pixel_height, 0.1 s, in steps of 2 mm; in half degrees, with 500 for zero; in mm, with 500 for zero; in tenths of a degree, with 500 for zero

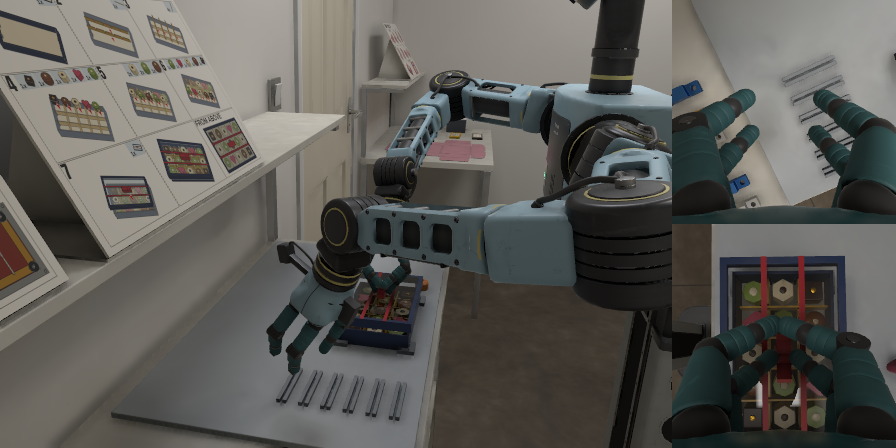R 87 454 996, -13 84 -52, -97 0 24, 0, tips 19 -9 127, 19 3 125, -19 12 130, -19 -13 130. L -45 421 717, -33 91 27, 62 -1 79, 48, tips 19 32 131, 19 -32 131, -19 -32 131, -19 32 131. Base. Camera 1364, 0 32 95, 100 -1 0

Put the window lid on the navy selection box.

R380285454500500500511t500492503i500511504m500497499r500503499 L301345471500500500501i500499500m500500499r500500499 B500500500
